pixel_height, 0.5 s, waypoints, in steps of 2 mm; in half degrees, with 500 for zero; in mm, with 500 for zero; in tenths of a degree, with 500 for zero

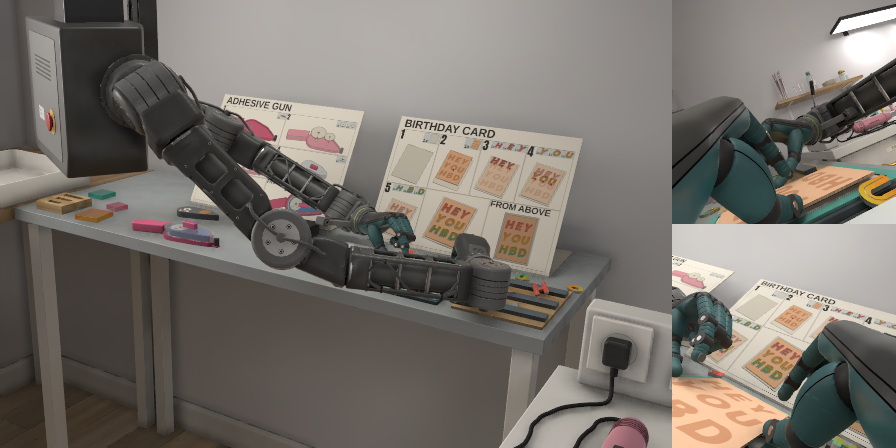R 246 539 1473, -13 66 74, 15 -72 68, 11, tips 16 28 124, 15 65 125, 7 44 74, -10 40 66. L 143 538 1524, 34 61 -71, -50 76 41, 10, tips 15 -30 124, 15 -66 126, 6 -44 74, -10 -40 66. Base. Camera 1435, 1 30 96, 100 -3 0

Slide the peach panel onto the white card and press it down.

R453267448500499500499t504501500i499500500m500500499r500499499 L397256449500500499495t498495499i500500500m500500500r500500500
